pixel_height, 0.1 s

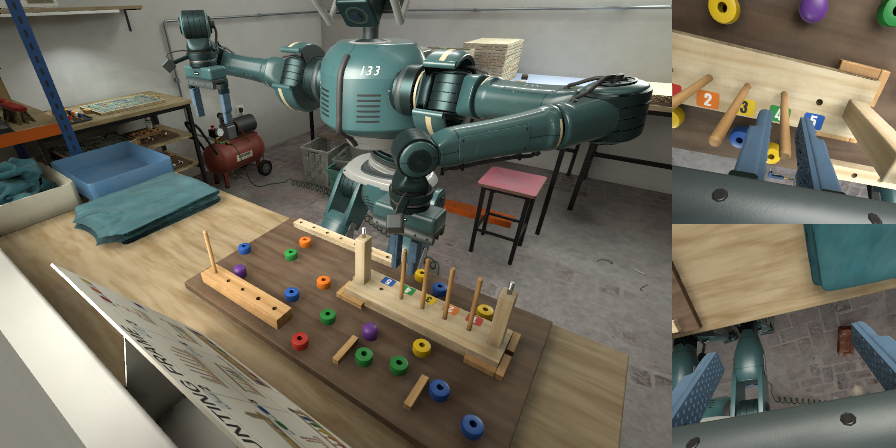R -330 248 968, 0 100 0, -79 0 61, 110. L 112 406 519, 0 100 0, -79 0 61, 22. Base. Camera 530, -1 52 85, 100 3 0

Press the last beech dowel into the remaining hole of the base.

R213114282 L403246160500500500503 B500500500
